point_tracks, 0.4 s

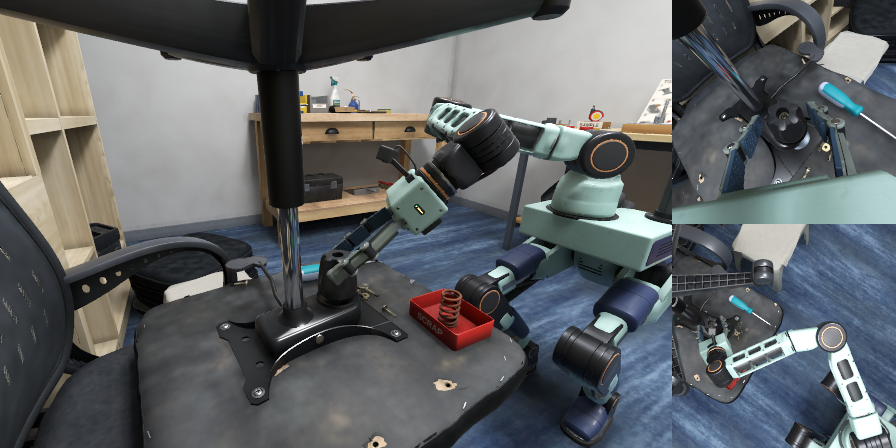R 11 59 534, -72 63 29, 8 -34 94, 77. Base. Camera 886, 0 -94 -33
0: (397.0, 212.5, 0.500)
1: (339.5, 272.5, 0.489)
2: (342.8, 246.4, 0.580)
base: (0.000, 0.000, 0.000)

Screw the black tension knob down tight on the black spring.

0: (384.1, 204.9, 0.532)
1: (351.8, 275.1, 0.496)
2: (330.9, 250.0, 0.582)
